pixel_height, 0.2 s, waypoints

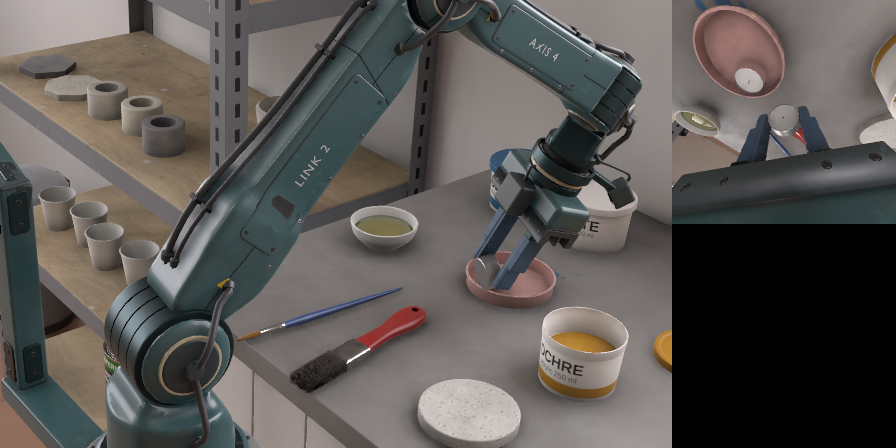R 206 614 1079, -38 92 6, 36 21 -91, 37. Camera 679, 2 47 88, 100 -5 0

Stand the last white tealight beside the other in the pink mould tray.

R501251075511502472497
